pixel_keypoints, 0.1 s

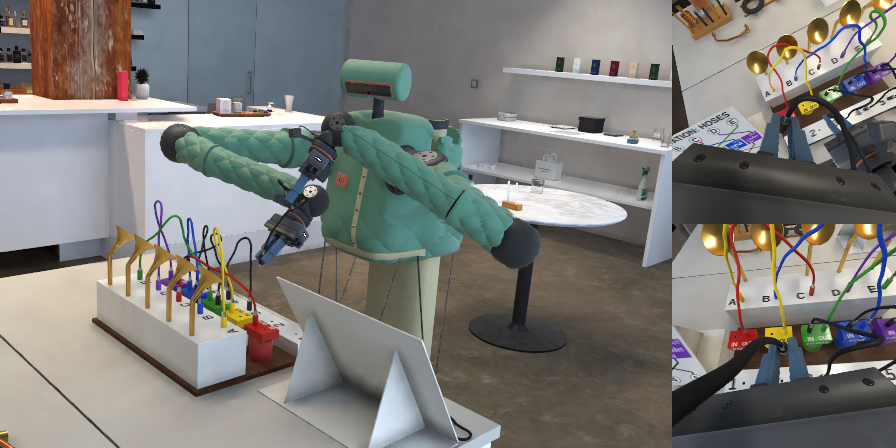R -187 85 1874, -61 71 -37, -73 -31 61, 13. L -110 -62 1754, -56 82 -12, -14 5 99, 12. Base. Camera 780, 6 -97 -25

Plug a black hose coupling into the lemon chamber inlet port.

R457515482429568488425564485 L476424492446485487447484494 B500500500
